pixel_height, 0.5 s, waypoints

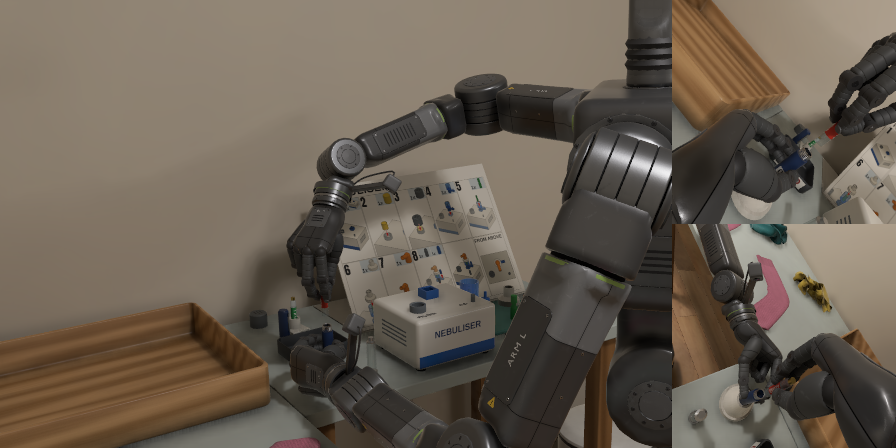R -38 434 1267, -1 100 1, -45 0 -89, 1, tips 14 39 124, 23 55 125, 6 55 125, -10 42 56, -22 41 51. L -40 524 1261, 23 10 97, 97 0 -23, 13, tips 15 -32 124, 24 -60 126, 6 -60 125, -10 -43 56, -22 -42 51. Base. Camera 600, -1 25 97, 100 5 0

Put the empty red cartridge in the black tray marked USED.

R318285158514523516499t502510496i499495498m500496498r500501500l501499501 L326345073499500501487t499477491i498512496m499510496r500500500l501501501 B500500500
